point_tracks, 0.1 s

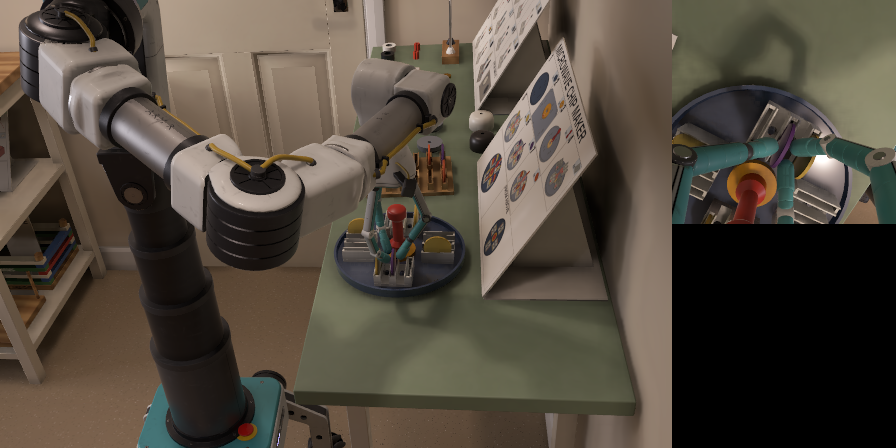R 91 46 1253, 8 82 57, -98 -3 19, 12, tips 0 -13 200, 10 8 200, -10 7 199. Base. Camera 1680, -9 -82 -57
0: (387.5, 189.2, 1.185)
1: (400.5, 251.7, 1.250)
2: (381.0, 250.9, 1.257)
3: (0.000, -0.013, 0.200)
4: (0.010, 0.008, 0.200)
5: (-0.010, 0.007, 0.199)
base: (0.000, 0.000, 0.000)

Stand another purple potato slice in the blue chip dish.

0: (387.6, 189.3, 1.185)
1: (401.2, 251.9, 1.250)
2: (380.7, 251.0, 1.256)
4: (0.011, 0.007, 0.200)
5: (-0.011, 0.007, 0.200)
